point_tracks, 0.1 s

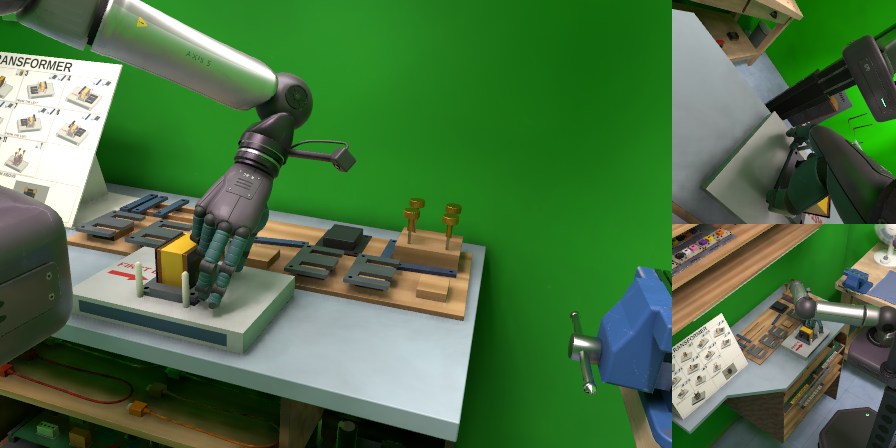R -137 64 702, -30 87 39, -19 35 -92, 80, tips 15 12 125, 23 116 120, 4 99 125, -10 40 66, -21 39 59. Base. Camera 361, 6 -94 -34
0: (250.0, 189.3, 0.655)
1: (241.5, 257.3, 0.748)
2: (212.7, 291.6, 0.656)
3: (0.015, 0.012, 0.125)
4: (0.023, 0.116, 0.120)
5: (0.004, 0.099, 0.125)
6: (-0.010, 0.040, 0.066)
7: (-0.021, 0.039, 0.059)
base: (0.000, 0.000, 0.000)

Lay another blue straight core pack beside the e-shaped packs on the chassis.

0: (253.9, 162.4, 0.650)
1: (244.0, 232.3, 0.749)
2: (217.2, 269.6, 0.642)
3: (0.016, -0.013, 0.123)
4: (0.024, 0.106, 0.124)
5: (0.006, 0.107, 0.125)
